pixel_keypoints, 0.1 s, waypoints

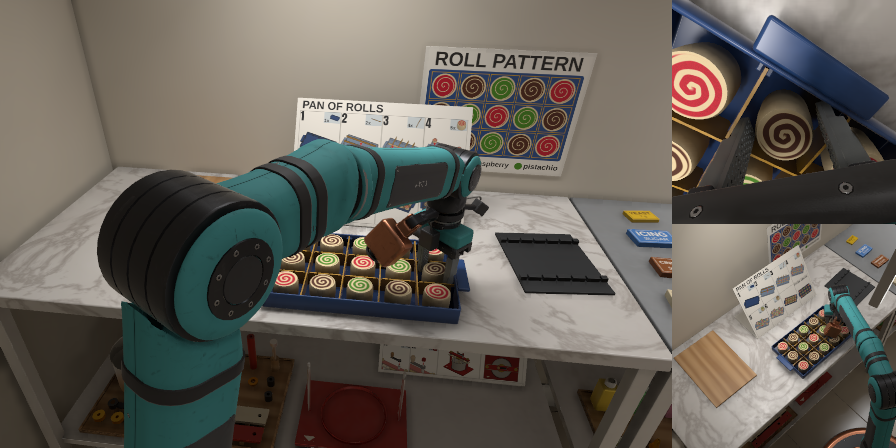R 198 98 940, -2 85 52, 62 42 -66, 56. Base. Camera 599, 2 -85 -52

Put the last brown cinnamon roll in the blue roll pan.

R606485490585550489612575493 B500500500
